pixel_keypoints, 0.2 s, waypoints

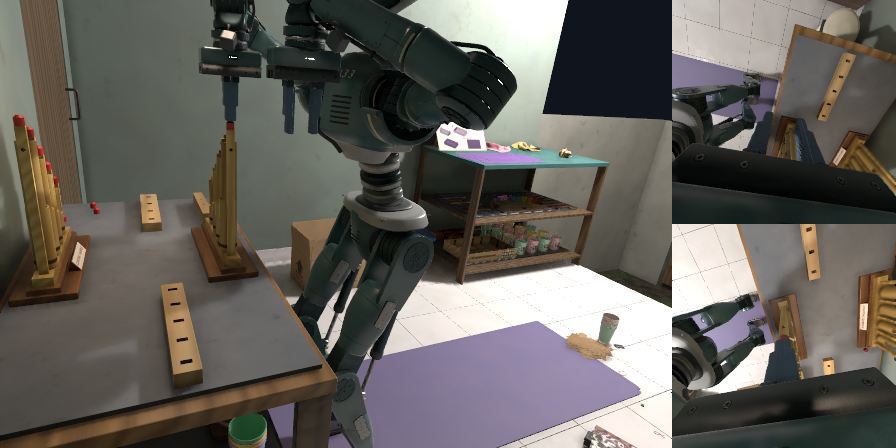R -210 -218 858, -8 94 33, -91 6 -40, 0. L -58 -164 724, -7 94 34, -90 8 -42, 31. Base. Camera 456, 8 -94 -33

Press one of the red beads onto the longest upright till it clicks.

R394250504399346505389345505 L467239499449353499477354499 B500500500
